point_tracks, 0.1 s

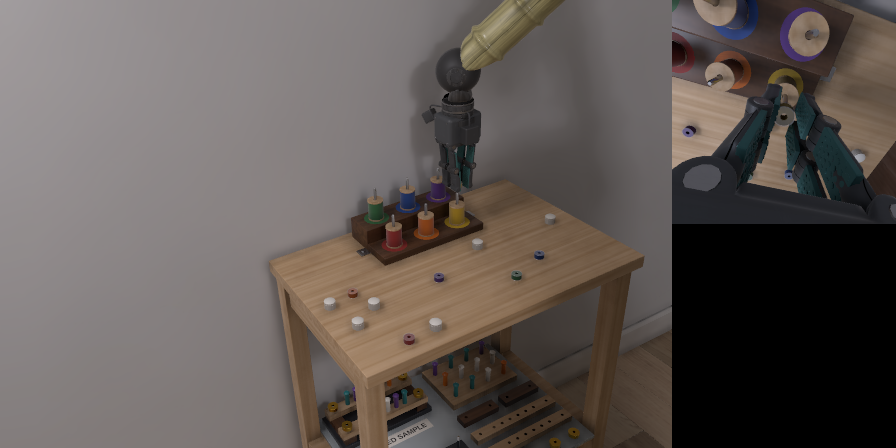R 254 -96 1418, 8 87 49, 88 -29 37, 17. Base. Camera 776, -8 -86 -50
0: (456.6, 123.6, 1.359)
1: (449.0, 179.7, 1.412)
2: (463.3, 175.0, 1.425)
base: (0.000, 0.000, 0.000)

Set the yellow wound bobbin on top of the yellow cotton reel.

0: (456.7, 126.7, 1.363)
1: (450.2, 182.0, 1.418)
2: (462.2, 178.0, 1.429)
